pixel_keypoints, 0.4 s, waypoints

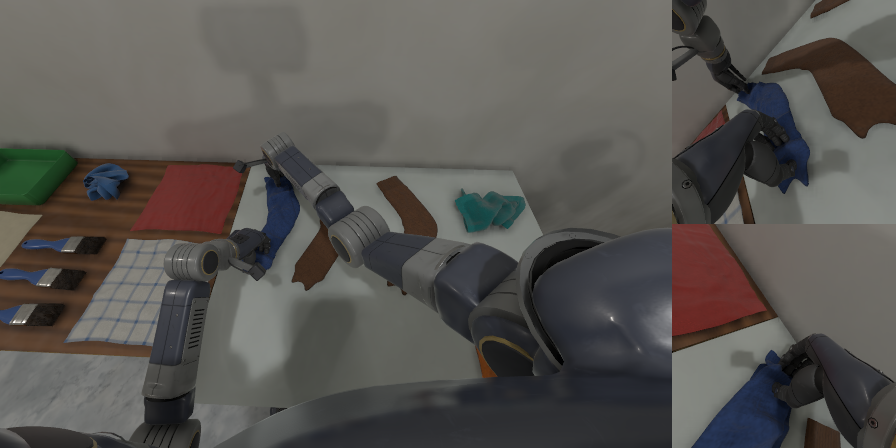R -198 -146 827, 0 55 84, -42 -76 50, 20, tips 15 29 124, 21 64 126, 4 65 125, -13 65 122, -28 67 110. L -205 91 674, 0 54 84, -30 80 -52, 31, tips 16 -27 123, 21 -72 125, 4 -74 125, -13 -70 122, -28 -72 110. Base. Head -17 57. Camera 1432, 0 -54 -84

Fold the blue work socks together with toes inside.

R432393505442439507439430501t501500500i500500499m500499500r500500500l500500500 L412514508423552518426543494t501477493i500516497m500510499r500506500l500506500 B500500500
